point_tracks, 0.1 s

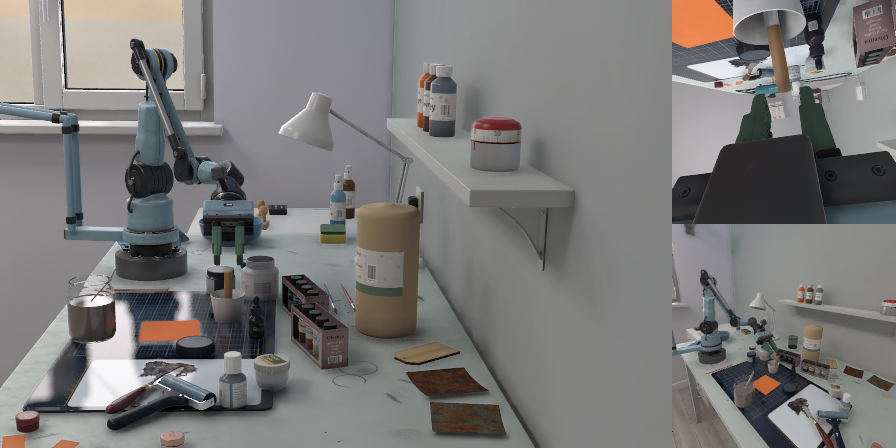R -197 58 1660, 8 72 -69, 99 -1 10, 30. Camera 1315, 1 -98 -21
0: (227.7, 208.6, 1.743)
1: (213.7, 255.0, 1.658)
2: (240.9, 254.7, 1.663)

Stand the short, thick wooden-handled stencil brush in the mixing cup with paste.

0: (227.1, 186.8, 1.738)
1: (202.1, 235.6, 1.657)
2: (251.2, 235.2, 1.666)
